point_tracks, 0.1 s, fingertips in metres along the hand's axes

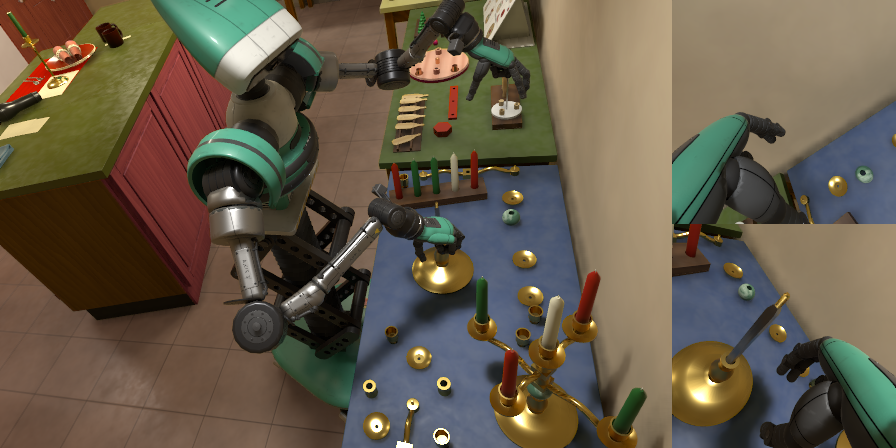R 236 64 1087, 21 68 70, 93 -36 7, 55, tips 15 12 124, 24 81 125, 7 81 125, -10 40 66, -22 39 59. L 376 -305 1094, 21 68 70, -96 0 29, 96, tips 15 12 123, 24 -105 124, 6 -106 125, -10 -40 66, -21 -39 60. Base. Camera 1022, -22 -68 -70
0: (432.7, 214.8, 1.003)
1: (421.5, 256.5, 1.084)
2: (450.9, 244.9, 1.089)
3 thumb: (0.015, 0.012, 0.124)
4 index: (0.024, 0.081, 0.125)
5 middle: (0.007, 0.081, 0.125)
6 ring: (-0.010, 0.040, 0.066)
7 little: (-0.022, 0.039, 0.059)
10: (497.1, 44.3, 1.010)
11: (469.7, 95.0, 1.111)
12: (521.9, 90.9, 1.078)
13 thumb: (0.015, 0.012, 0.123)
14 index: (0.024, -0.105, 0.124)
15 middle: (0.006, -0.106, 0.125)
16 ring: (-0.010, -0.040, 0.066)
17 little: (-0.021, -0.039, 0.060)
base: (0.000, 0.000, 0.000)

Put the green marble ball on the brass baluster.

0: (433.8, 221.6, 1.018)
1: (422.2, 262.2, 1.099)
2: (451.4, 250.7, 1.104)
6 ring: (-0.010, 0.041, 0.065)
7 little: (-0.021, 0.039, 0.059)
10: (497.2, 53.5, 1.025)
11: (469.9, 102.6, 1.126)
12: (521.4, 99.1, 1.093)
14 index: (0.024, -0.106, 0.124)
16 ring: (-0.010, -0.041, 0.066)
